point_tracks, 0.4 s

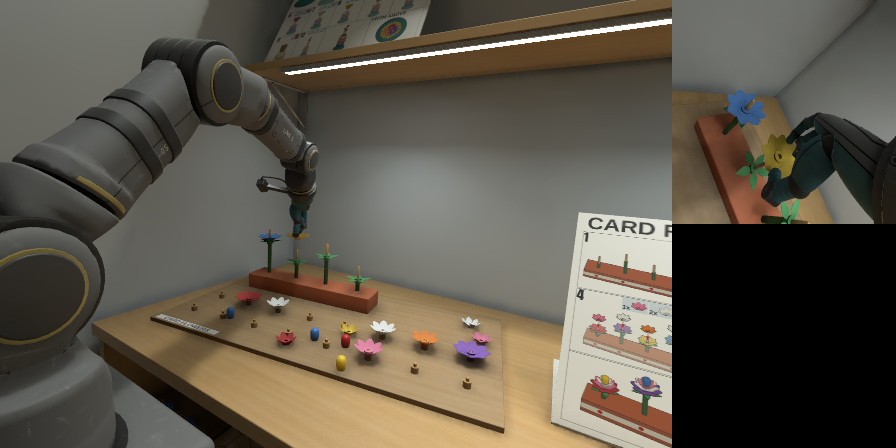R -91 31 831, -5 99 16, 5 -15 99, 25, tips 13 13 90, 13 66 92, 5 37 58. Base. Camera 314, 5 -99 -16
0: (298.8, 185.7, 0.812)
1: (295.4, 237.8, 0.808)
2: (298.4, 234.2, 0.853)
3: (0.013, 0.013, 0.090)
4: (0.013, 0.066, 0.092)
5: (0.005, 0.037, 0.058)
base: (0.000, 0.000, 0.000)

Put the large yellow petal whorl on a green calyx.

0: (299.8, 195.9, 0.811)
1: (295.0, 247.7, 0.811)
2: (297.7, 243.6, 0.853)
3: (0.013, 0.015, 0.090)
4: (0.013, 0.064, 0.091)
